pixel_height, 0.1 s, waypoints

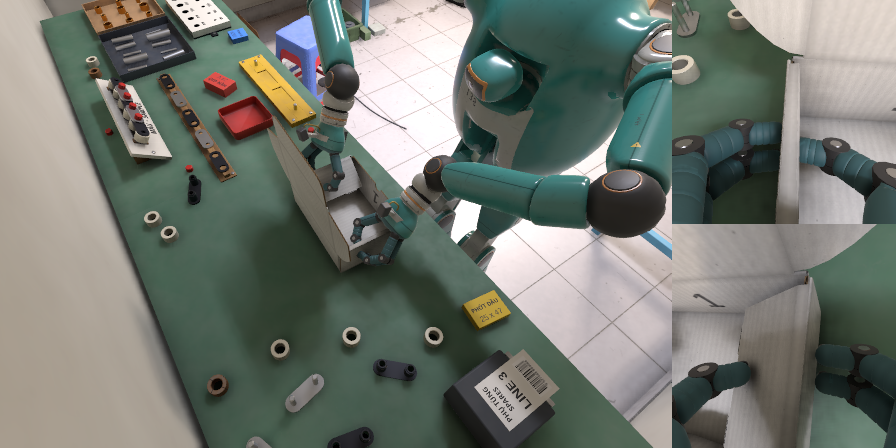R -47 705 607, -25 83 -50, -60 27 75, 46, tips 0 -33 130, 12 30 131, -12 30 131. L 45 716 421, -67 61 -42, -51 3 86, 4, tips 0 14 129, 12 -7 131, -12 -7 131. Base. Camera 751, 0 82 57, 100 1 0

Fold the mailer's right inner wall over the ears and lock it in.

R316186035513505501499t500501501i500500500m500500500 L358257029498500502496t500489494i500511493m500510495 B500500500
